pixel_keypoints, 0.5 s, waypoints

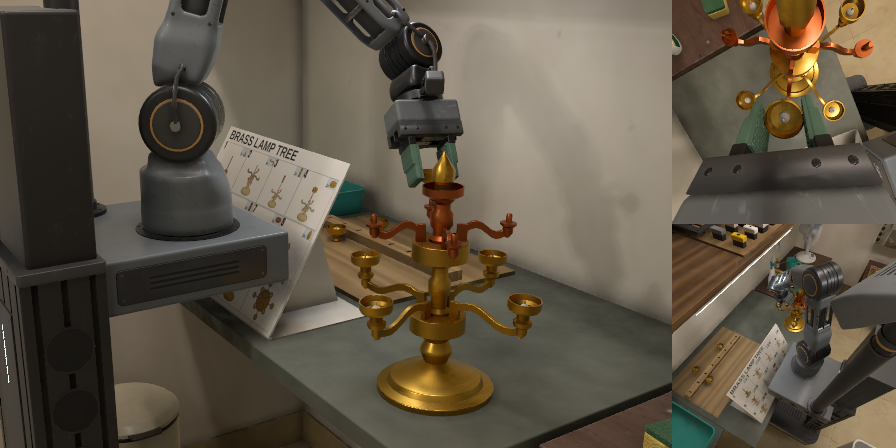R 134 -69 1155, 14 95 -27, -95 6 -29, 40. Base. Camera 533, 1 -96 -28

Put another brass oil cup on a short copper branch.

R580319501602435495589436505 B500500500
